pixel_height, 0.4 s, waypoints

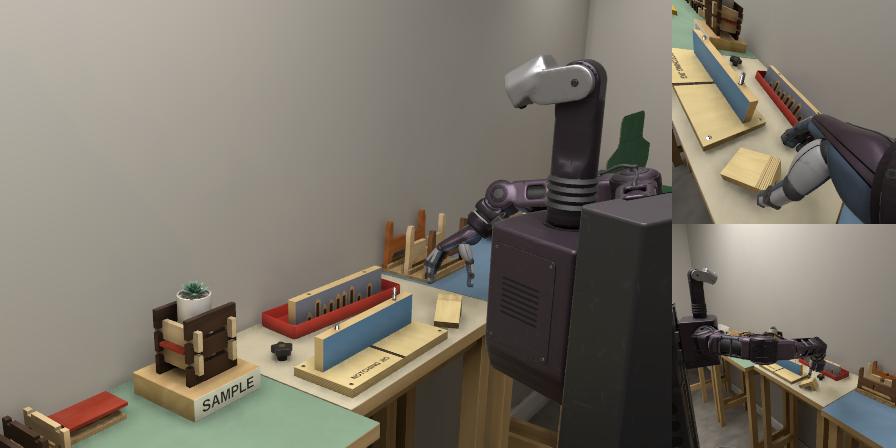R 241 557 1526, -5 98 -22, -97 0 23, 67, tips 12 -1 105, 18 79 106, 3 79 105, -10 80 102, -23 77 91. Base. Camera 641, 0 28 96, 100 -1 0

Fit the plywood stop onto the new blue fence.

R449280083500500500503t500497500i500503500m501502500r500493499l500500500 B500500500
